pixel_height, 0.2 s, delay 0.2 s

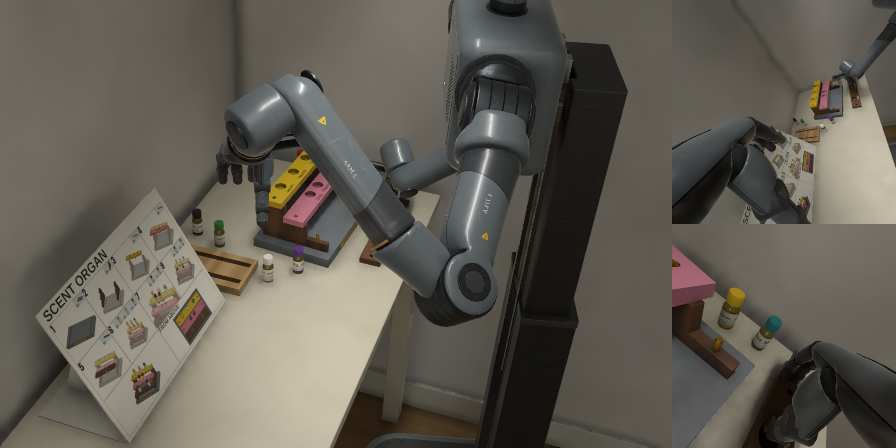R 200 1289 1850, -2 100 -4, 32 4 95, 53, tips 16 13 124, 27 83 125, 6 83 124, -13 40 62. L -95 787 1133, -1 100 1, 30 1 -96, 96, tips 17 13 122, 29 -106 123, 6 -107 125, -18 -107 121. Base. Camera 1308, 2 59 81, 100 -4 0

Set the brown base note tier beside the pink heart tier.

R394201022500500500485t502525496i499487498m500488498r500501496 L252195521 B500500500
